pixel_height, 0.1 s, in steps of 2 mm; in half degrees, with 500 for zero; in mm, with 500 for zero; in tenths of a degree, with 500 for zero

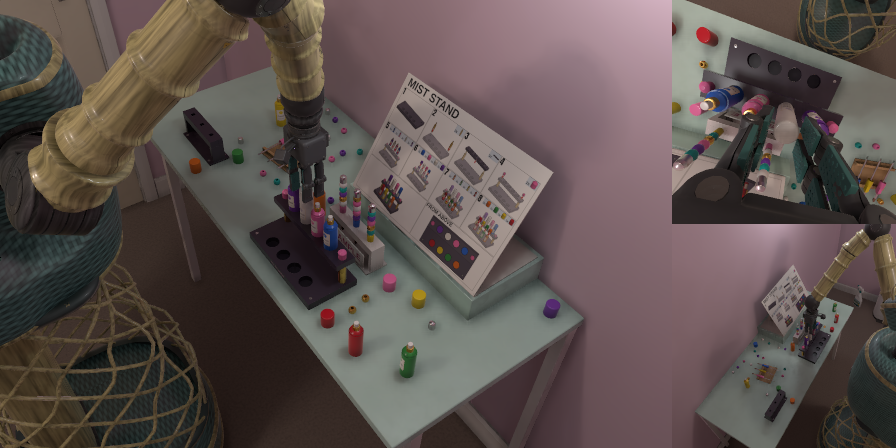R -64 922 1030, 0 100 -1, -59 0 81, 36. Base. Camera 1901, 0 71 70, 100 0 0

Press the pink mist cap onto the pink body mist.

R315180503500485500503 B500500500
